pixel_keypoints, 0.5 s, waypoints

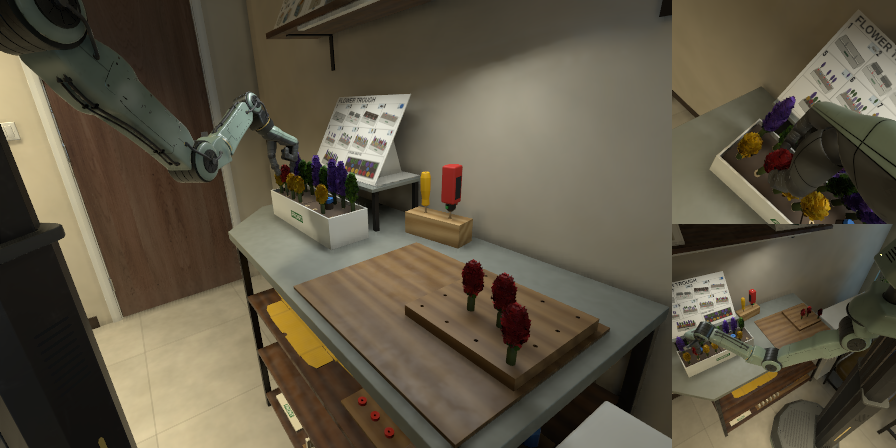R -186 -199 1294, 7 93 35, 75 -29 60, 21, tips 21 28 149, 20 82 150, 8 54 76, -13 52 67. Base. Camera 446, -8 -93 -35

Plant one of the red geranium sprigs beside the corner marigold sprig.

R445374504446425508452423500t501513498i502487497m500500500r500500500 B500500500
